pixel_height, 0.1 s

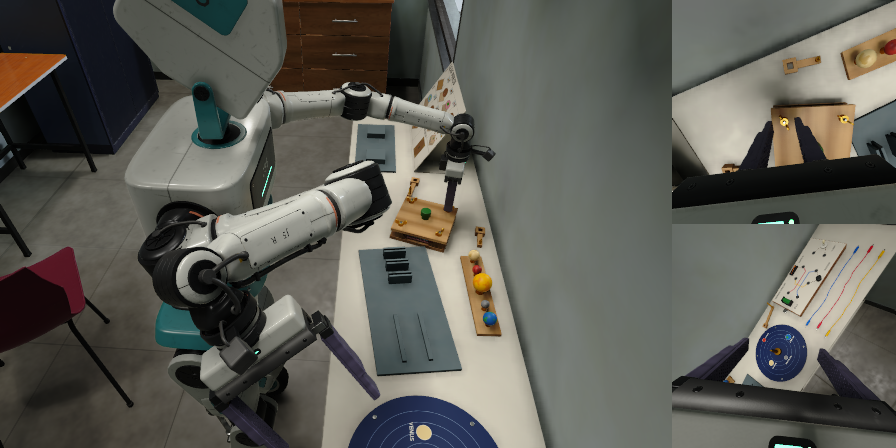R -17 583 283, 54 82 -19, -82 45 -36, 128. L 341 908 1116, 2 100 1, -29 1 -96, 40. Base. Camera 986, 0 67 75, 100 1 0

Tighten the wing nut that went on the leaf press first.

R324417403 L444191104501500494500 B500500500
